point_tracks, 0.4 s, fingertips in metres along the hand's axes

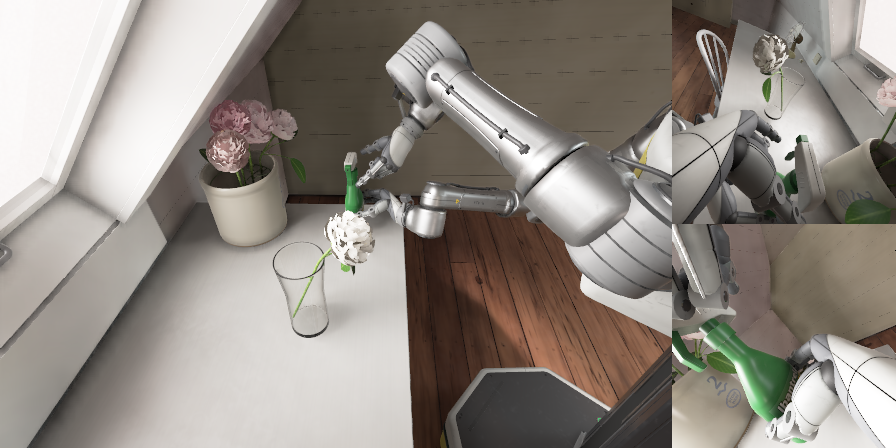R 59 -56 1073, -94 15 30, 13 -65 75, 77, tips 12 7 134, 25 102 138, 6 98 135, -11 98 131. L 69 -155 971, -74 29 61, 10 -85 52, 73, tips 9 10 133, 17 -112 134, 6 -47 80, -11 -43 71. Camera 755, -7 -76 -64
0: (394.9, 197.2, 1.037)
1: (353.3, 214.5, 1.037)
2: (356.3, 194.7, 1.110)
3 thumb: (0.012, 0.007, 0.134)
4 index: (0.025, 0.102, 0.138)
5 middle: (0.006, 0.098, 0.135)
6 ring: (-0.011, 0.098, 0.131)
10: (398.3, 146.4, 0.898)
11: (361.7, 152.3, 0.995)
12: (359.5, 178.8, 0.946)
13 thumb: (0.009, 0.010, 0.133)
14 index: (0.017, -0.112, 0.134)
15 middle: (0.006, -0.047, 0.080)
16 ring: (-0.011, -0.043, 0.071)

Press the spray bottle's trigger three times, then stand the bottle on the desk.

0: (395.0, 197.0, 1.037)
1: (353.6, 212.6, 1.041)
2: (356.2, 195.9, 1.103)
3 thumb: (0.007, 0.034, 0.131)
4 index: (0.025, 0.098, 0.138)
5 middle: (0.007, 0.087, 0.134)
6 ring: (-0.011, 0.096, 0.131)
10: (390.1, 150.9, 0.912)
11: (355.0, 156.2, 1.010)
12: (352.4, 182.5, 0.962)
14 index: (0.017, -0.113, 0.134)
